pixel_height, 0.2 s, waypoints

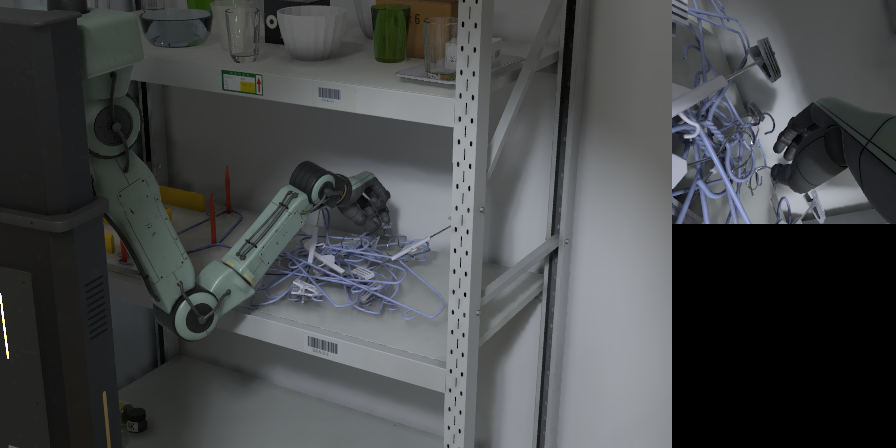R 87 782 2123, 60 78 20, 12 -34 93, 15, tips 19 39 148, 30 73 150, 8 73 150, -14 48 80. Base. Camera 901, 0 35 94, 100 1 0

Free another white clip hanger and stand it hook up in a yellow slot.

R382227109500499501500t500500500i500500500m500500500r500500500 B500500500
